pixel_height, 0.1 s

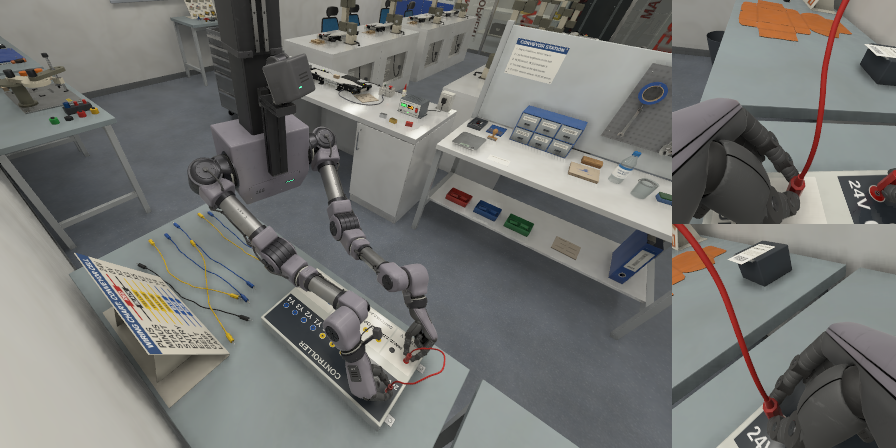R 191 855 282, 69 72 5, -12 19 -97, 1, tips 13 34 124, 21 57 126, 5 44 65, -12 42 57, -28 40 52. L 271 853 373, -44 73 -53, -85 -15 51, 0, tips 12 -35 124, 21 -56 125, 5 -45 63, -12 -43 56, -28 -41 51. Base. Camera 936, 4 68 73, 100 -6 0

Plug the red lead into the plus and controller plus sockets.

R386387076500500500499t501508497i499492497m500500499r500501499l500500499 L409354078500500500500t503481494i499518492m500500500r500500500l500500500 B500500500
